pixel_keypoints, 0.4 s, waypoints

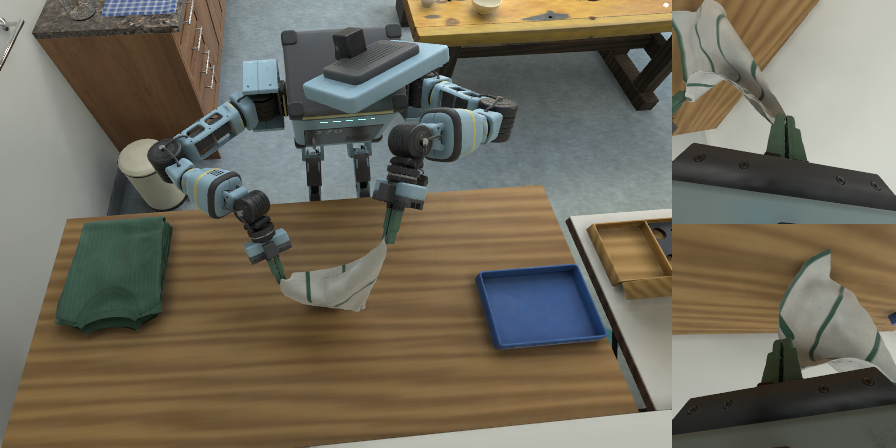R -148 144 1042, 31 90 31, 88 -39 28, 2. L 114 29 841, -19 97 13, 56 22 -80, 2. Base. Camera 1172, 1 -49 -87

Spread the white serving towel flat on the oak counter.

R425512482435577481446570486 L568437511559518517553516507 B500500500
